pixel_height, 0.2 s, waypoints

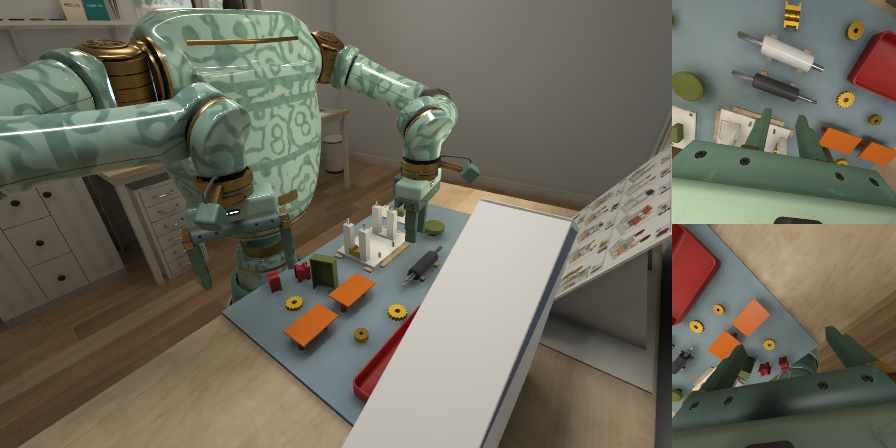R -147 278 377, 1 100 0, -95 1 -31, 110. L 138 334 551, -1 100 1, -56 0 -83, 34. Base. Camera 450, -3 49 87, 100 7 0

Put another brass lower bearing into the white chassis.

R248269171 L439242098500494499500 B500500500
